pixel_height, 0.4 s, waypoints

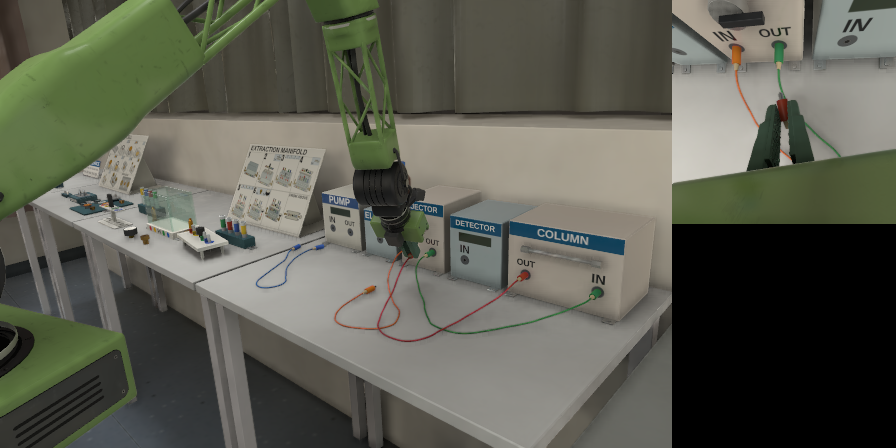R 146 414 1098, 30 82 48, 84 1 -54, 11. Base. Camera 489, -2 28 96, 100 8 0

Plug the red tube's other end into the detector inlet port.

R450263057500525499489 B500500500
